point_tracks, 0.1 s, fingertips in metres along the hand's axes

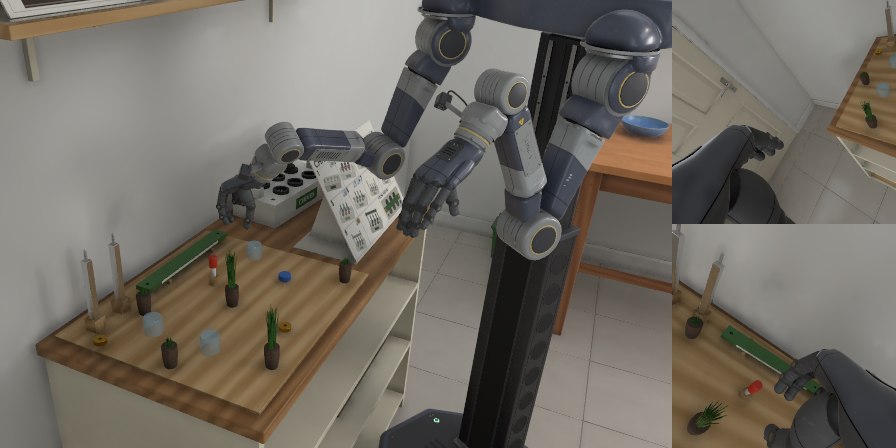R -225 -7 1415, -5 89 45, -88 -26 40, 34, tips 15 22 124, 24 72 126, 7 71 125, -9 40 66, -21 39 60. L 159 -12 1050, -5 89 45, 81 -23 54, 96, tips 15 12 123, 21 -106 124, 4 -106 125, -13 -107 122, -28 -104 102. Base. Camera 835, 5 -89 -45
0: (235.3, 171.1, 1.360)
1: (246.1, 222.8, 1.404)
2: (226.9, 216.8, 1.426)
3 thumb: (0.015, 0.022, 0.124)
4 index: (0.024, 0.072, 0.126)
5 middle: (0.007, 0.071, 0.125)
6 ring: (-0.009, 0.040, 0.066)
7 little: (-0.021, 0.039, 0.060)
10: (437.6, 149.2, 0.997)
11: (453.0, 208.9, 1.082)
12: (403.2, 224.0, 1.019)
13 thumb: (0.015, 0.012, 0.123)
14 index: (0.021, -0.106, 0.124)
15 middle: (0.004, -0.106, 0.125)
16 ring: (-0.013, -0.107, 0.122)
17 little: (-0.028, -0.104, 0.102)
base: (0.000, 0.000, 0.000)

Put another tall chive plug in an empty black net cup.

0: (230.0, 185.8, 1.331)
1: (241.7, 238.1, 1.375)
2: (221.1, 232.3, 1.394)
3 thumb: (0.015, 0.021, 0.124)
7 little: (-0.021, 0.039, 0.059)
10: (437.6, 149.2, 0.997)
11: (453.1, 208.8, 1.082)
12: (403.2, 224.0, 1.019)
